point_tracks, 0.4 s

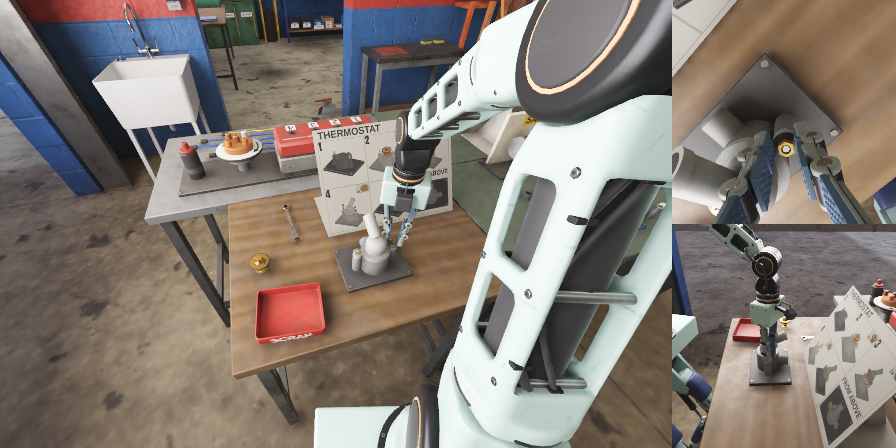R 146 31 678, 0 71 71, 97 17 -17, 21. Base. Camera 1460, 0 -71 -71
0: (401.6, 198.6, 0.593)
1: (385.1, 234.1, 0.681)
2: (401.7, 237.0, 0.674)
base: (0.000, 0.000, 0.000)

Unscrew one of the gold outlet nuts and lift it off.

0: (403.6, 199.8, 0.590)
1: (390.1, 231.5, 0.688)
2: (400.1, 242.4, 0.662)
